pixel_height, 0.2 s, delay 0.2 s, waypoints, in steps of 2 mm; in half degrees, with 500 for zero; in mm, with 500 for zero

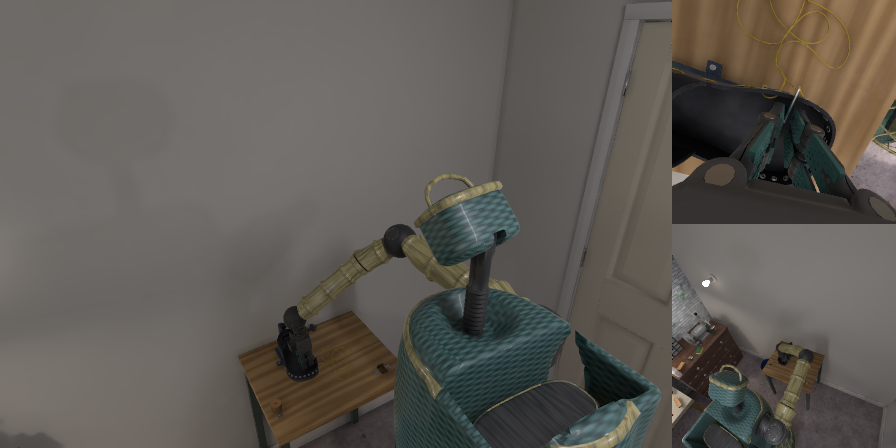R -183 1219 1236, 9 99 6, 52 0 -85, 12. Camera 1313, -2 45 89, 100 5 0

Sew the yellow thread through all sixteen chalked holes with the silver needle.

R305358054504500493500
